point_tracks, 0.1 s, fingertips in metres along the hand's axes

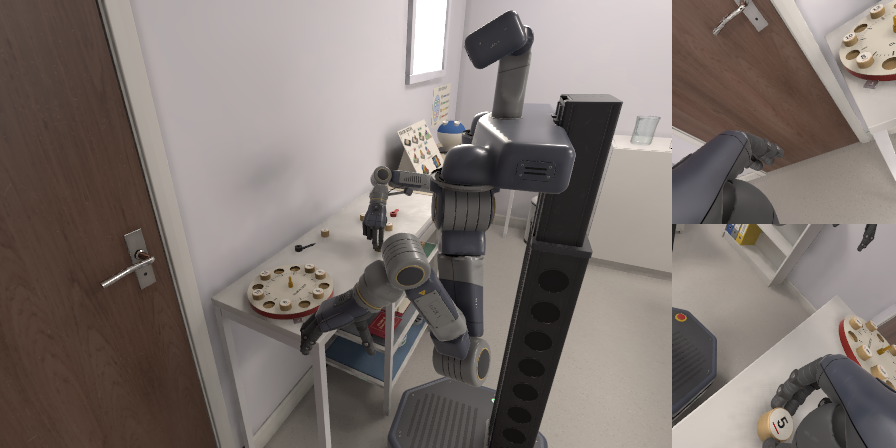R 152 69 1276, 4 91 42, -27 42 -87, 27, tips 15 24 124, 24 65 126, 6 67 125, -10 40 66, -21 39 60. L 8 231 691, 3 91 42, 97 7 -23, 96, tips 15 12 123, 21 -106 124, 4 -106 125, -13 -107 122, -28 -104 102. Base. Camera 1430, -4 -91 -42
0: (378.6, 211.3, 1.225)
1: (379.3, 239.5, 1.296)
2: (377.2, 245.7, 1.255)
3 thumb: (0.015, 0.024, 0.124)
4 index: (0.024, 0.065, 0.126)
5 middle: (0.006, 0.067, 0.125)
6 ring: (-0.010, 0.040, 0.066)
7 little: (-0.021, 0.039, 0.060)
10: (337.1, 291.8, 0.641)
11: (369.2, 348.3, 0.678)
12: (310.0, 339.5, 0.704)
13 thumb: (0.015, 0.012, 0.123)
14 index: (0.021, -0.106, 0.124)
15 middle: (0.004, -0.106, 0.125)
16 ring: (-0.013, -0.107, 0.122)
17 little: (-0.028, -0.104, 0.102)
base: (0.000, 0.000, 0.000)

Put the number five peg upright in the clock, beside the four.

0: (378.7, 210.8, 1.224)
1: (379.4, 239.2, 1.295)
2: (377.2, 245.3, 1.255)
3 thumb: (0.015, 0.025, 0.124)
4 index: (0.024, 0.063, 0.125)
5 middle: (0.006, 0.068, 0.125)
6 ring: (-0.010, 0.040, 0.065)
